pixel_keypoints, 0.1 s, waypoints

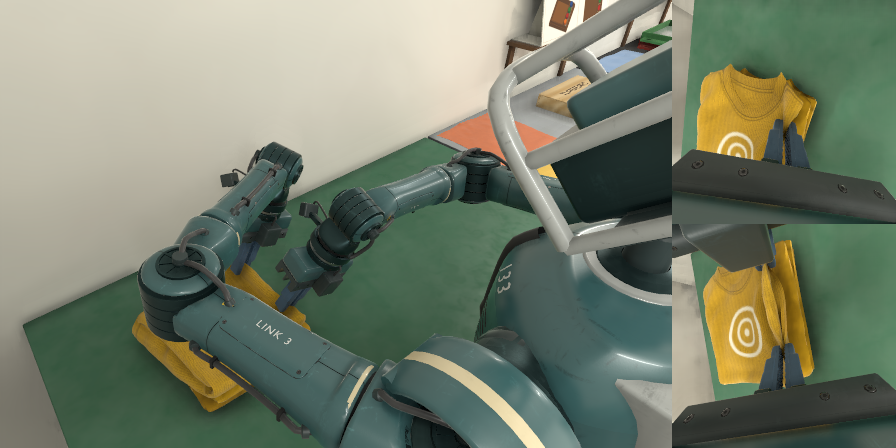R -81 128 742, -53 68 51, 65 -7 76, 5. L -172 76 817, -39 82 42, 66 -7 75, 6. Base. Camera 638, -1 -79 -62

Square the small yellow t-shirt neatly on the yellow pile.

R488545503446616505456612500 L427479502409560500401563505 B500500500
